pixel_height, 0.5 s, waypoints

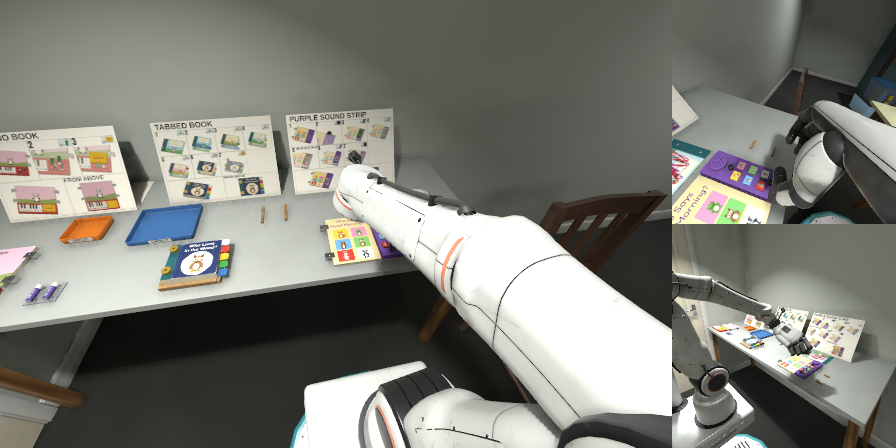R 178 483 500, 3 91 42, 98 -10 15, 29, tips 22 31 156, 23 102 158, 9 62 105, -14 57 94, -30 56 85. Base. Camera 639, 0 70 71, 100 0 0

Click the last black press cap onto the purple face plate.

done
